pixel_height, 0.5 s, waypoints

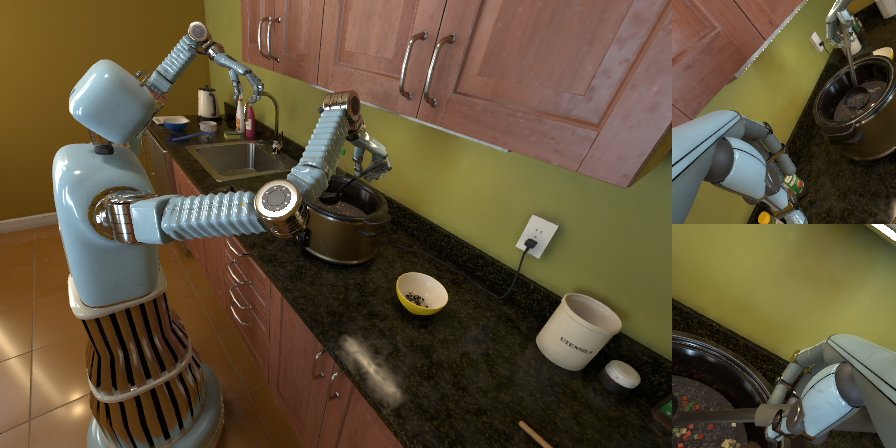R 123 330 851, -18 98 5, 83 12 54, 12, tips 17 74 126, 25 105 127, 6 99 125, -11 97 122, -27 100 105. L -320 233 1224, 0 100 0, -99 0 12, 46, tips 16 -58 127, 25 -120 127, 6 -121 127, -11 -121 123, -27 -124 106. Camera 652, 7 52 85, 99 -13 0

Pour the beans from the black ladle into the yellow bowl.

R375178335515507512488t503512496i498485495m500499499r500500499l500500500 L243097419501499500500t500499500i500500500m500500500r500500500l500500500
